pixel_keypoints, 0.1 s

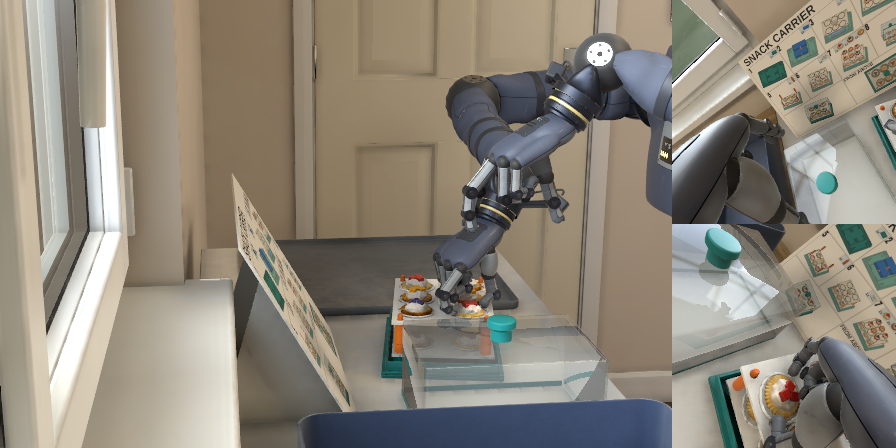R 195 131 1643, 0 97 25, -79 16 -59, 30, tips 16 16 108, 16 78 108, 6 45 64, -10 41 58, -22 41 52. L 227 -9 1427, 0 97 26, 97 -6 21, 96, tips 15 12 123, 23 -106 124, 6 -106 125, -10 -40 70, -22 -39 63. Base. Camera 1411, 0 -97 -26

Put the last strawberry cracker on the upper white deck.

R634503499645615499617627498t500499501i500500500m500500500r500500500l501499501 L678357501713492498636498504t500488501i501515501m500512500r500500497l501499496 B500500500
